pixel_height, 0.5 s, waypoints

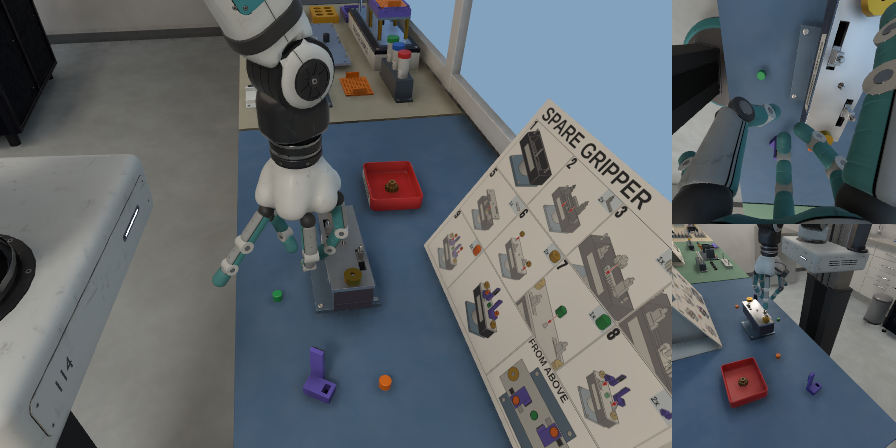R -45 431 461, 0 100 0, 78 0 -62, 24, tips 0 -20 146, 112 -36 129, 12 16 146, -12 16 146, -112 -36 130. Camera 548, 0 64 77, 100 0 0

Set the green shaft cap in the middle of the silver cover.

R274269062500414501501t500499500i500500500m500500500r500500500l499500499
